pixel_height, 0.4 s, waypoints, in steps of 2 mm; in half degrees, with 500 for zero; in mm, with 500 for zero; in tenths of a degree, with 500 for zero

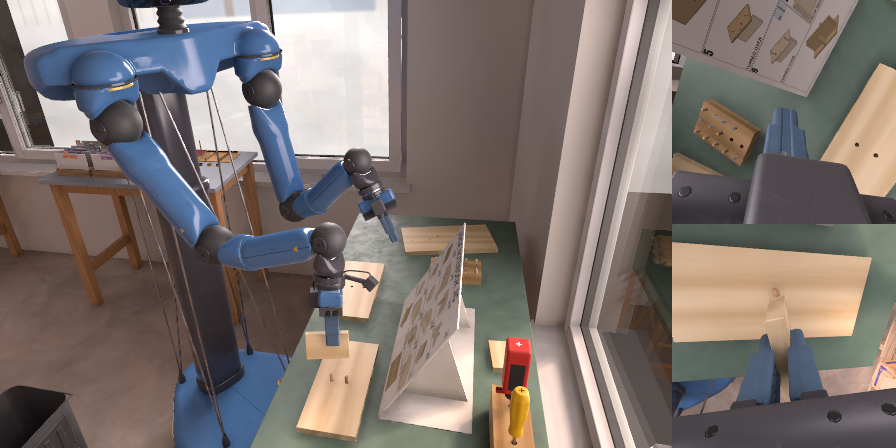R -49 715 852, -2 98 -21, 1 -21 -98, 14. L 118 643 1163, 39 87 -32, -92 40 -3, 0. Base. Camera 1648, -3 46 89, 100 6 0

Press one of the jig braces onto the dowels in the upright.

R336348455522527494486 L393236503 B500500500
